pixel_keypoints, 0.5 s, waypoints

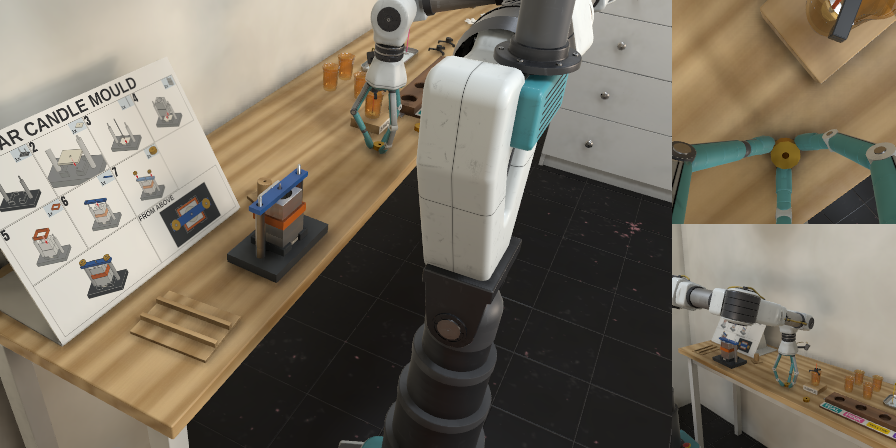R 95 -175 1442, -6 81 59, 99 14 -10, 22, tips 0 -16 198, 16 9 199, -16 9 199. Base. Camera 718, 6 -81 -59

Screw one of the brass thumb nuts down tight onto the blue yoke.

R541291458529370455541369464t500506498i490495497m509496497 B500501500
